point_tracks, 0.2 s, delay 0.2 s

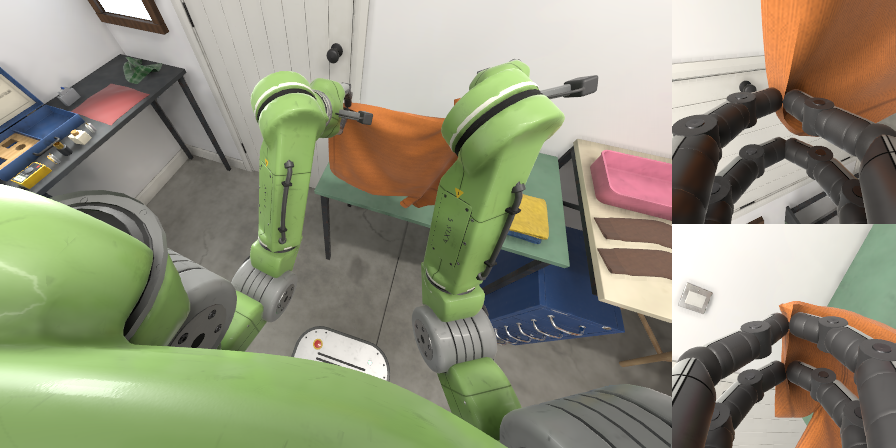R 273 -217 414, 48 -51 71, 31 86 40, 0, tips 18 -4 147, 18 11 147, -18 8 147, -18 -5 147. L 5 -250 529, 26 -45 86, -16 85 50, 0, tips 18 7 146, 18 -9 148, -18 -3 146, -18 6 146. Base. Camera 1565, 0 -50 -87
0: (497.6, 104.4, 0.328)
1: (498.6, 86.0, 0.410)
2: (499.2, 98.9, 0.418)
3: (0.018, -0.004, 0.147)
4: (0.018, 0.011, 0.147)
5: (-0.018, 0.008, 0.147)
6: (-0.018, -0.005, 0.147)
10: (319.8, 108.6, 0.426)
11: (336.4, 110.6, 0.534)
12: (338.0, 100.4, 0.524)
13: (0.018, 0.007, 0.146)
14: (0.018, -0.009, 0.148)
15: (-0.018, -0.003, 0.146)
16: (-0.018, 0.006, 0.146)
base: (0.000, 0.000, 0.000)

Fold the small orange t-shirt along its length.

0: (494.6, 100.2, 0.343)
1: (495.6, 84.4, 0.426)
2: (496.3, 96.8, 0.434)
3: (0.018, 0.026, 0.127)
4: (0.018, -0.030, 0.119)
5: (-0.018, -0.032, 0.118)
6: (-0.018, 0.035, 0.118)
10: (323.4, 105.7, 0.441)
11: (338.7, 108.9, 0.549)
12: (340.3, 98.9, 0.539)
13: (0.018, -0.021, 0.129)
14: (0.018, 0.034, 0.118)
15: (-0.018, 0.033, 0.119)
16: (-0.018, -0.030, 0.120)
base: (0.001, 0.000, 0.001)
